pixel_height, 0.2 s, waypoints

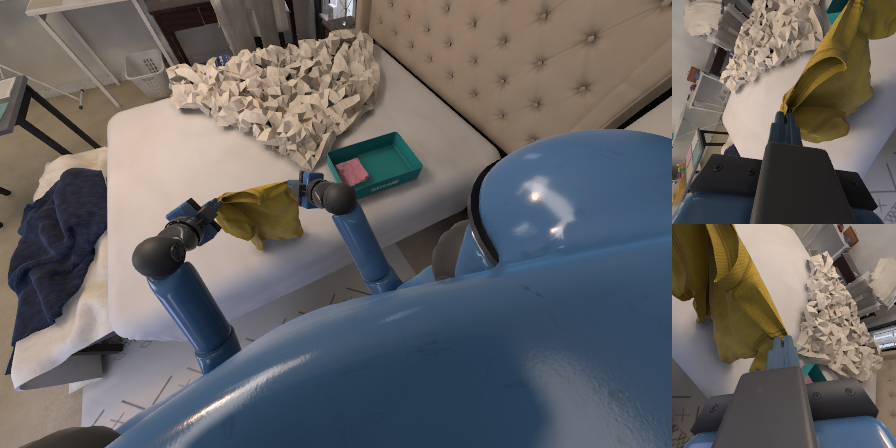R -129 539 428, -62 51 60, 10 -70 71, 2. L -327 502 328, -5 54 84, 51 74 -44, 2. Base. Camera 917, 0 88 47, 100 0 0

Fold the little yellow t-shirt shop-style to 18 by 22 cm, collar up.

R290174417500500500502 L205195455500500500498 B500500500
